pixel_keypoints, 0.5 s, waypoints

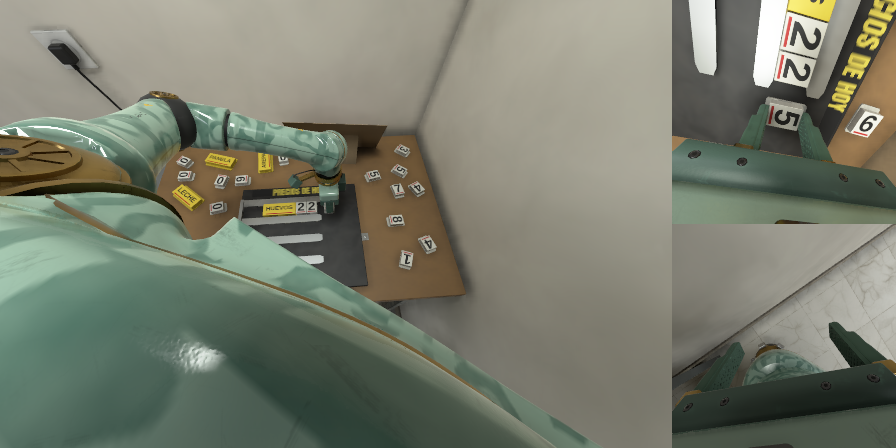R 270 584 659, 32 63 71, -31 78 -55, 110. L -20 -65 672, 0 45 89, -7 -89 45, 39. Base. Head 32 63. Camera 1415, 0 -45 -89

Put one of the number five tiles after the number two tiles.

L488433517490466501490475528 B500500500
